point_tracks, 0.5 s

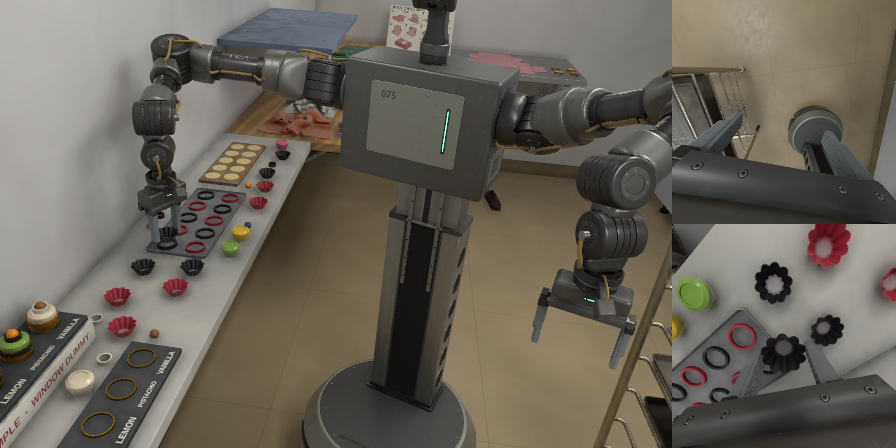R -414 18 1425, -5 88 47, -55 37 -75, 55. L 386 198 946, -6 88 47, -88 -27 39, 110. Base. Camera 1644, 6 -88 -47
0: (160.8, 185.7, 1.369)
1: (176.7, 224.9, 1.453)
2: (153.0, 236.5, 1.397)
10: (593.4, 283.9, 0.889)
11: (532.9, 331.7, 0.972)
12: (616.6, 360.0, 0.921)
base: (0.000, 0.000, 0.000)

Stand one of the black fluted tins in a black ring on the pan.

0: (160.2, 180.3, 1.436)
1: (175.0, 219.5, 1.514)
2: (152.5, 227.4, 1.470)
10: (593.6, 284.0, 0.890)
11: (533.2, 331.9, 0.972)
12: (616.9, 360.1, 0.921)
